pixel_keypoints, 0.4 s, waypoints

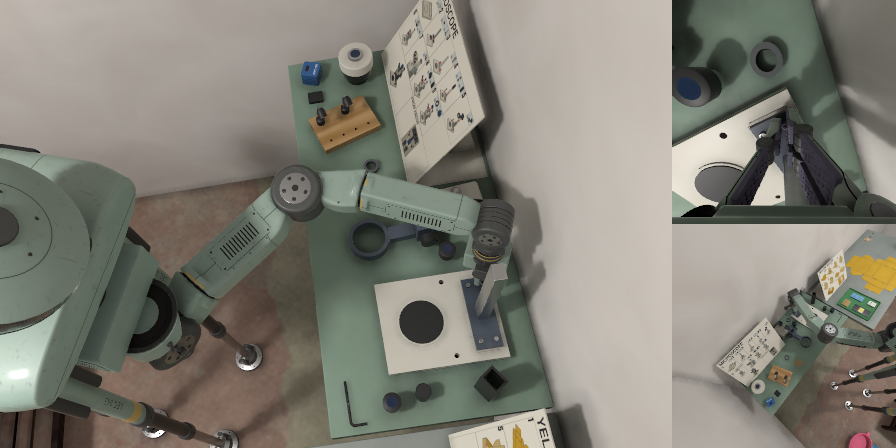R 316 121 1290, 13 49 86, 93 24 -28, 5. Base. Camera 1295, -10 -42 -90

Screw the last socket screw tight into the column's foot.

R649545500638575503650589497 B500500500
